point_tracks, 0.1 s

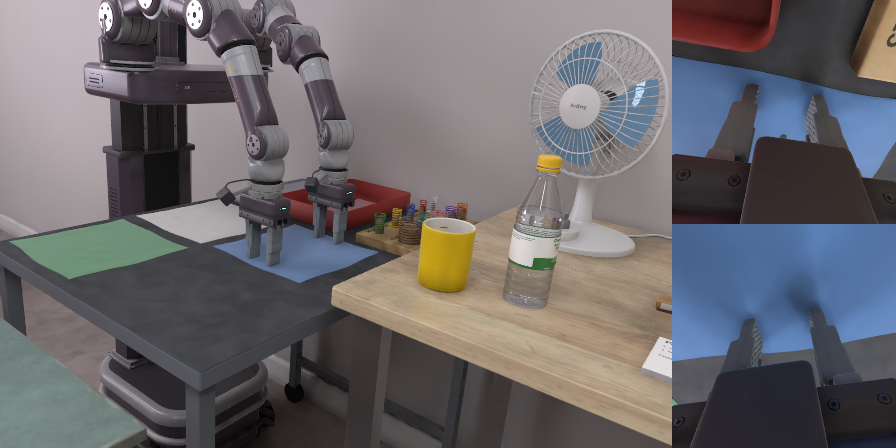R -144 62 1136, -7 95 29, 77 24 -59, 44. L -16 25 1285, -7 95 29, 77 24 -60, 45. Base. Camera 421, 7 -95 -30
0: (264.4, 195.9, 1.101)
1: (250.9, 250.1, 1.155)
2: (273.7, 259.0, 1.117)
10: (331.3, 181.9, 1.250)
11: (339.0, 237.8, 1.266)
12: (317.0, 230.6, 1.304)
base: (0.000, 0.000, 0.000)

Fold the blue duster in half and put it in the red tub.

0: (264.4, 196.5, 1.101)
1: (251.8, 250.9, 1.154)
2: (272.8, 259.1, 1.119)
10: (331.2, 182.4, 1.250)
11: (338.1, 237.9, 1.268)
12: (317.9, 231.3, 1.303)
